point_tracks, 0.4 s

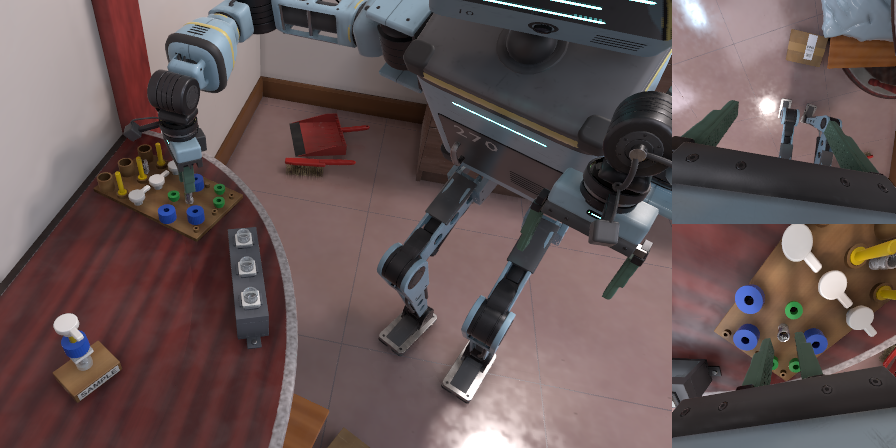R -307 -88 1102, -9 71 70, -46 -65 60, 28. L 305 53 707, -9 71 70, -77 -49 40, 110. Base. Camera 805, 9 -71 -70
0: (179.0, 132.3, 1.018)
1: (189.3, 187.6, 1.088)
2: (182.4, 173.4, 1.117)
10: (605.9, 195.2, 0.623)
11: (521.0, 238.0, 0.733)
12: (614.1, 289.4, 0.681)
base: (0.000, 0.000, 0.000)

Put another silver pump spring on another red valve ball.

0: (180.6, 142.0, 1.033)
1: (190.7, 195.9, 1.103)
2: (183.9, 181.7, 1.132)
